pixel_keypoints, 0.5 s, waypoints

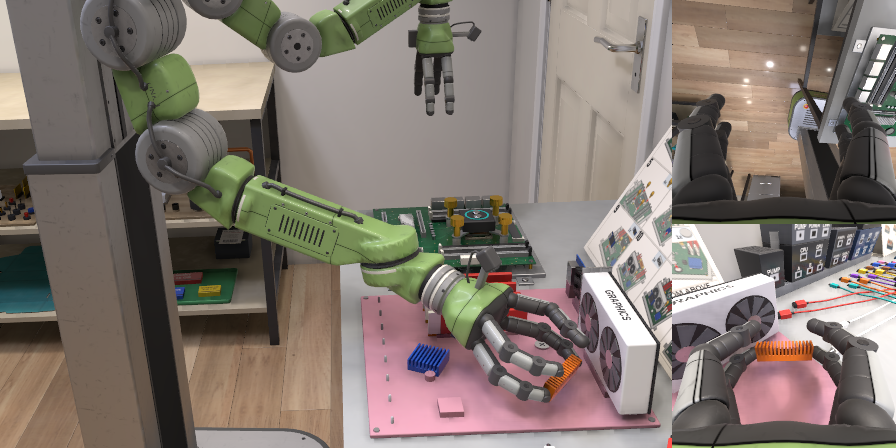R 258 161 919, 75 48 -45, -64 35 -69, 51, tips 18 -33 147, 18 33 147, -18 40 147, -18 -40 147. L 191 -248 1568, 4 91 41, 6 40 -91, 126, tips 18 74 147, 18 -74 147, -18 -74 147, -18 74 147. Base. Camera 588, -4 -91 -41

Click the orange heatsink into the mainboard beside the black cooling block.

R635631502733691502706734502t500499500i500500499m500458487r500542486 L596220500 B500500500
